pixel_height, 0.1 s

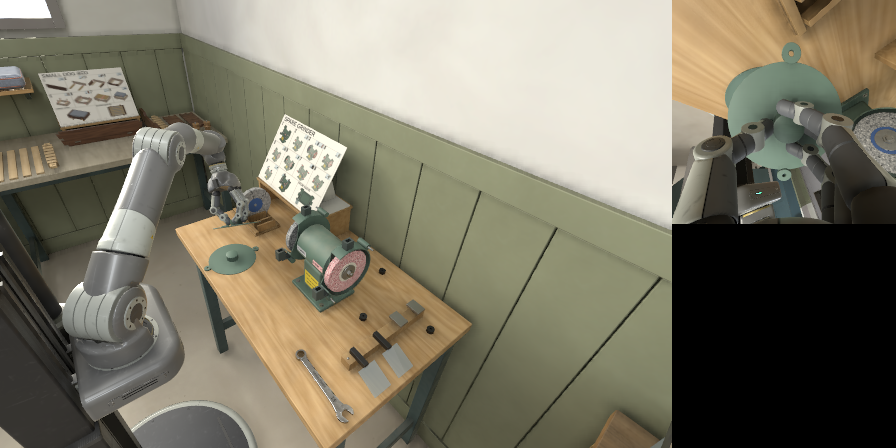R -341 743 1038, 30 84 -45, 95 -32 3, 37, tips 0 -25 174, 30 -1 175, 0 36 180, -30 14 174. Base. Camera 882, 3 58 81, 100 -5 0

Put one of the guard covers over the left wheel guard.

R238218143487487501485t500521491i500502501m500465488r500500501 B500500500
